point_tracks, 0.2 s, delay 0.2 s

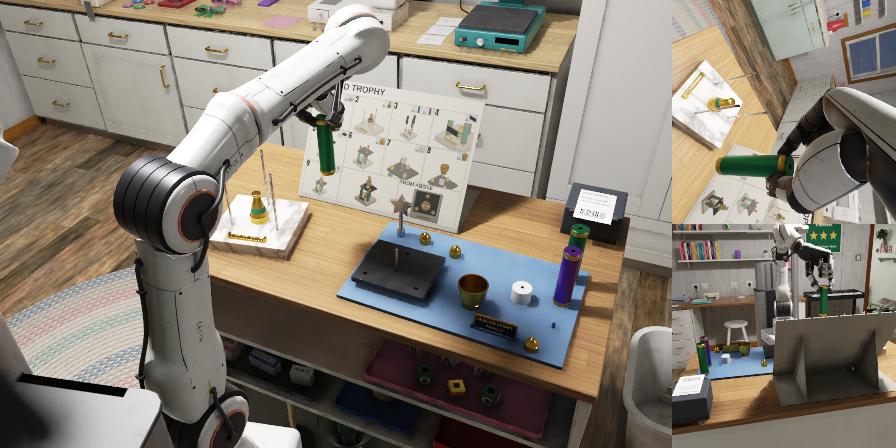R -25 -203 1215, 27 36 89, -90 -23 37, 11, tips 22 45 176, 22 90 177, 10 64 89, -14 60 80, -31 60 72. Base. Camera 1650, -5 -80 -59
0: (303.1, 87.5, 1.108)
1: (329.3, 122.4, 1.210)
2: (315.4, 119.8, 1.221)
3: (0.022, 0.045, 0.176)
4: (0.022, 0.090, 0.177)
5: (0.010, 0.064, 0.089)
6: (-0.014, 0.060, 0.080)
7: (-0.031, 0.060, 0.072)
base: (0.000, 0.000, 0.000)

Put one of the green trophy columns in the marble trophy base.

0: (256.4, 75.0, 1.108)
1: (278.2, 109.5, 1.216)
2: (268.7, 108.6, 1.221)
3: (0.024, 0.067, 0.168)
4: (0.026, 0.067, 0.170)
6: (-0.015, 0.060, 0.080)
